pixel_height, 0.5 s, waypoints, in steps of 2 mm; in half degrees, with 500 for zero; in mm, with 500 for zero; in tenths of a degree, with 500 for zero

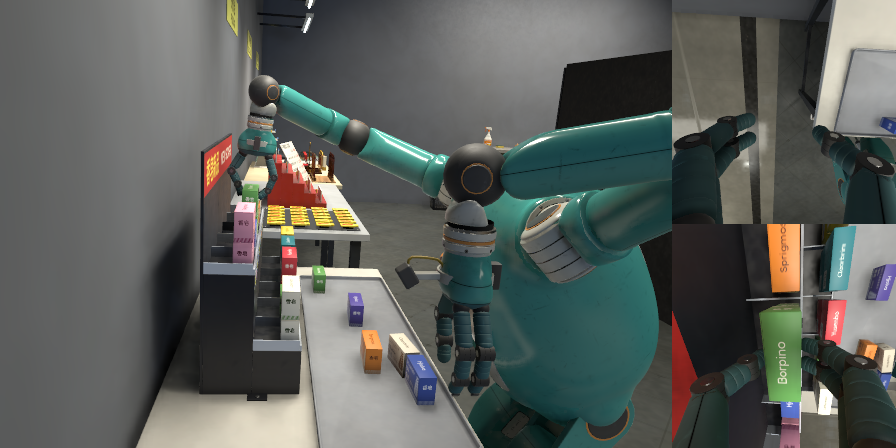R -190 210 1265, -10 99 -2, 99 10 12, 32, tips 0 -25 145, 12 25 146, -12 24 147. L 163 301 600, 0 100 0, -11 0 99, 62, tips 0 40 145, 12 -39 146, -12 -39 146. Base. Camera 1293, 1 21 98, 100 -6 0

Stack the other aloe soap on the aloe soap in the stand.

R250190541500500500503t500497500i500502500m500502500 L454365496500500500499t500499501i500501500m500501500
